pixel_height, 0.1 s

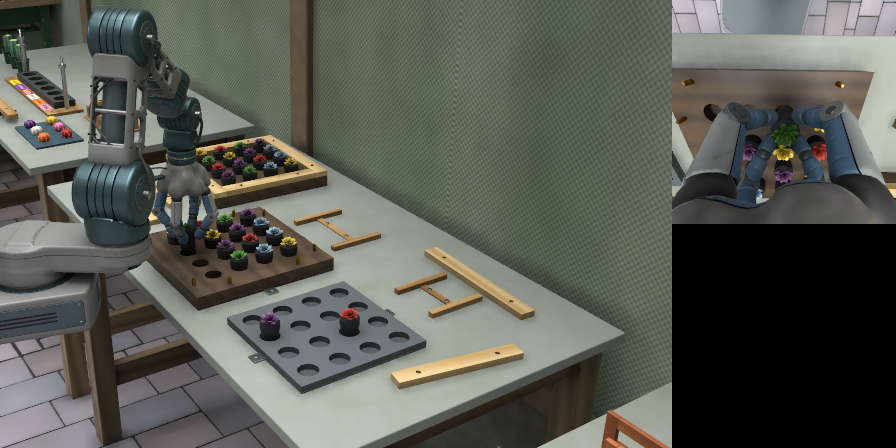R -306 818 1724, 0 100 0, 18 0 98, 33, tips 0 -24 157, 27 0 157, 0 28 157, -25 0 157. Base. Camera 894, 1 42 91, 100 -1 0

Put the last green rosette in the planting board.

R186231074500500500485t500505498i492500497m500491497r509500496 B500500500
